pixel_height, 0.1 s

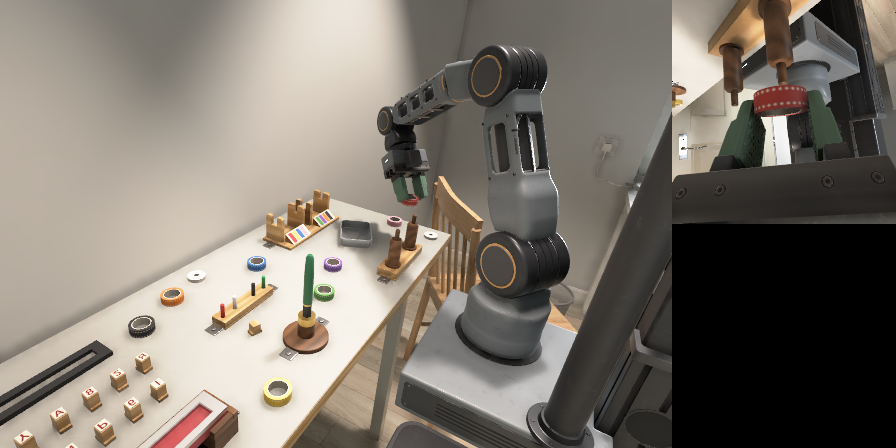R 205 347 896, 23 77 -60, 93 1 37, 40. Base. Camera 494, 3 44 90, 100 -7 0

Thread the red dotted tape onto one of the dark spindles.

R413194143500500500495 B500500500
